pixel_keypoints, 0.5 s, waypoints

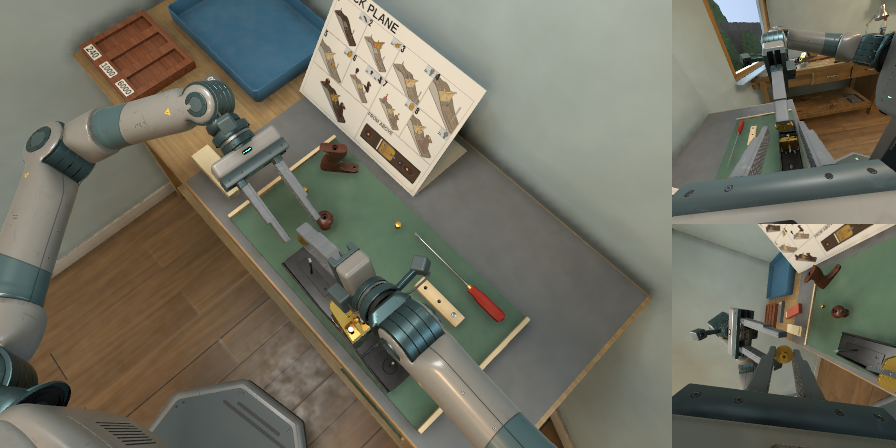R -46 25 817, -57 -47 67, 27 66 70, 31. L -65 2 825, 59 81 8, -77 59 -25, 54. Base. Camera 1012, 0 -40 -92

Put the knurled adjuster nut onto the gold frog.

R513576499471514512475526486 L426427502450529502483492502 B500500500
